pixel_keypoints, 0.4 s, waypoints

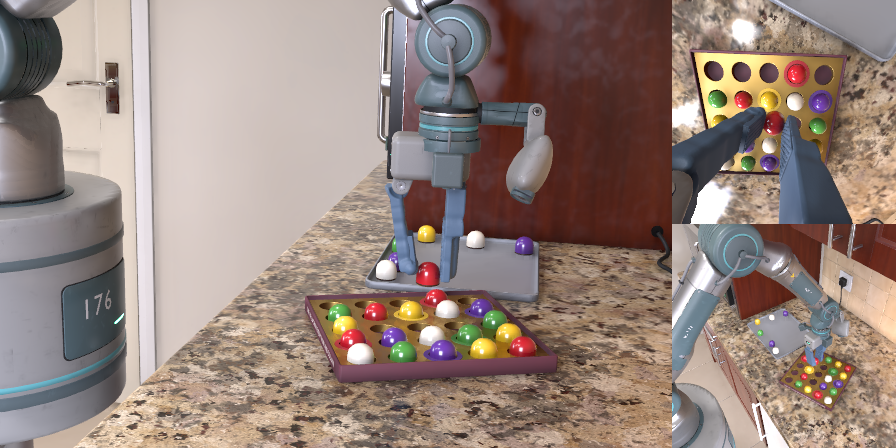R 115 49 1050, -3 97 24, 100 5 -7, 24. Camera 361, 2 -97 -23

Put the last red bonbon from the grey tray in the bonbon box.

R602443478577603477613607478
